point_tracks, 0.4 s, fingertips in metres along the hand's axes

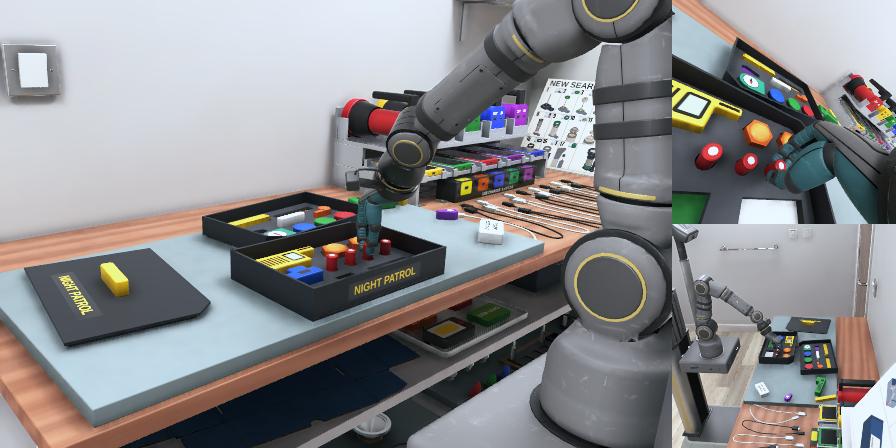R 50 34 946, -9 95 29, -23 -30 93, 9, tips 13 27 105, 19 48 106, 4 48 105. Base. Camera 360, 4 -96 -29
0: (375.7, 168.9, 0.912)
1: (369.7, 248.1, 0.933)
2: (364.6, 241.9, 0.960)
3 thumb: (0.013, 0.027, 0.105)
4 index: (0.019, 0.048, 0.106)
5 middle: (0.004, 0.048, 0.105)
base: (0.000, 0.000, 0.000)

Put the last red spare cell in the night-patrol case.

0: (375.4, 171.3, 0.913)
1: (368.7, 249.4, 0.938)
2: (365.2, 245.0, 0.957)
3 thumb: (0.014, 0.033, 0.103)
4 index: (0.018, 0.044, 0.105)
5 middle: (0.004, 0.046, 0.104)
